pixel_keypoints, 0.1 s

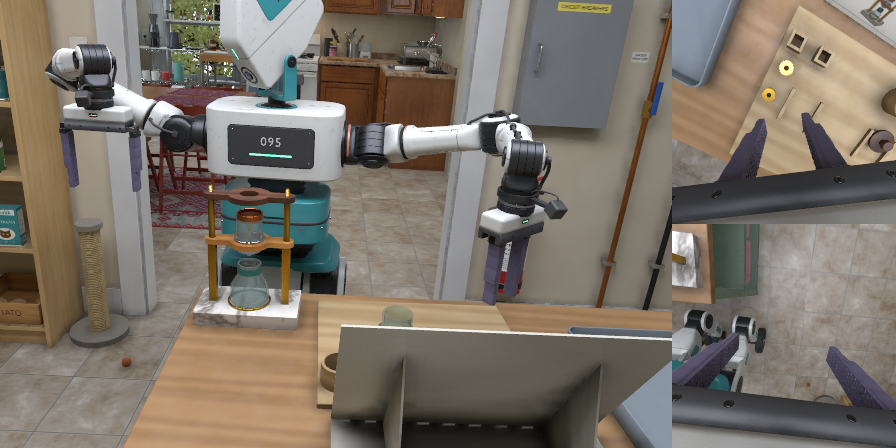R -504 -90 1219, -5 93 35, -100 -7 4, 128. L 307 129 1043, -5 93 36, -79 18 -58, 52. Base. Camera 608, 5 -93 -36

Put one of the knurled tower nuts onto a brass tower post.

R265356500 L682532507663628502680610509 B500500500
